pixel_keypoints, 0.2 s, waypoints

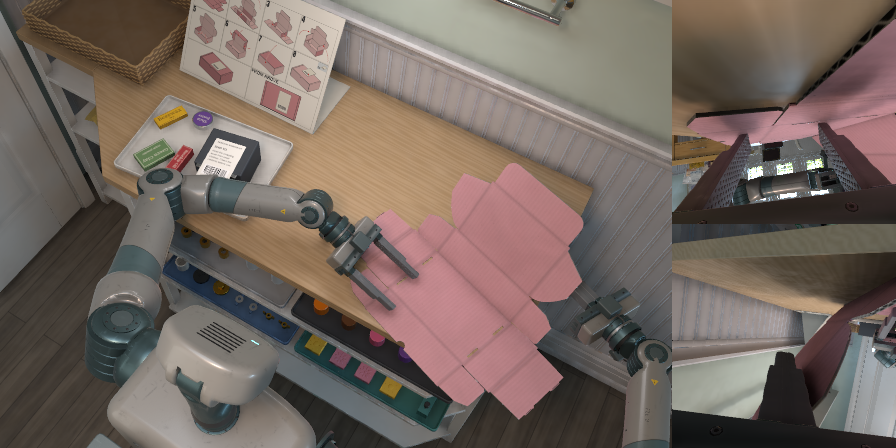R 456 88 1418, -51 -66 56, -86 43 -27, 0. L 142 142 1495, 73 68 10, 58 -69 43, 83. Base. Camera 2224, 2 -52 -85

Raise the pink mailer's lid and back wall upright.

R745629483698572482691580480 L524544505575574508550625507 B500500500
